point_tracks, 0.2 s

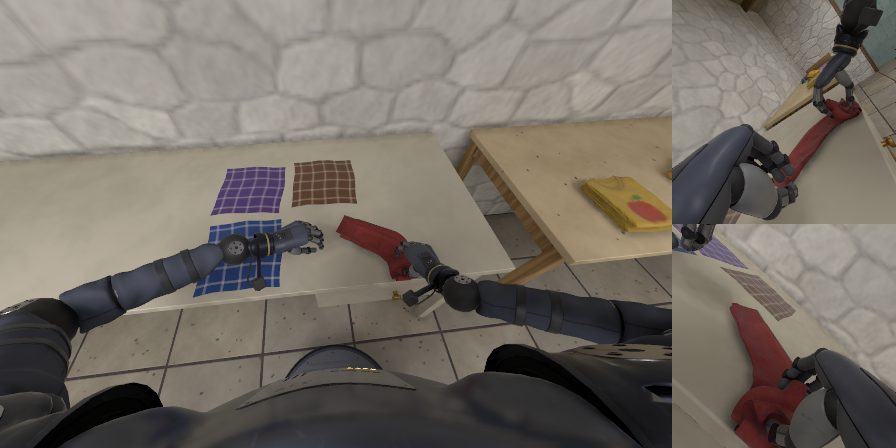R 204 118 681, -8 33 94, -28 -91 30, 37, tips 15 21 123, 21 73 124, 4 74 124, -13 69 121, -28 71 109. L -58 69 655, 48 31 82, -77 60 23, 8, tips 15 -35 124, 21 -58 125, 4 -58 125, -12 -59 122, -28 -61 109. Base. Head -5 55. Camera 1454, 0 -57 -82
0: (419.4, 253.8, 0.568)
1: (405.7, 271.0, 0.672)
2: (398.9, 252.8, 0.689)
3: (0.015, 0.021, 0.123)
4: (0.021, 0.073, 0.124)
5: (0.004, 0.074, 0.124)
6: (-0.013, 0.069, 0.121)
7: (-0.028, 0.071, 0.109)
10: (288.5, 235.8, 0.557)
11: (311.7, 249.2, 0.658)
12: (318.9, 243.8, 0.652)
13: (0.015, -0.035, 0.124)
14: (0.021, -0.058, 0.125)
15: (0.004, -0.058, 0.125)
16: (-0.012, -0.059, 0.122)
17: (-0.028, -0.061, 0.109)
base: (0.000, 0.000, 0.000)
head: (-0.088, 0.959)

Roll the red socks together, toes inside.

0: (418.8, 253.1, 0.569)
1: (405.9, 272.0, 0.672)
2: (397.8, 250.7, 0.692)
3: (0.015, 0.014, 0.123)
4: (0.021, 0.077, 0.124)
5: (0.004, 0.078, 0.124)
6: (-0.013, 0.073, 0.121)
7: (-0.028, 0.075, 0.109)
10: (288.6, 235.7, 0.557)
11: (311.8, 249.2, 0.658)
12: (319.0, 243.7, 0.652)
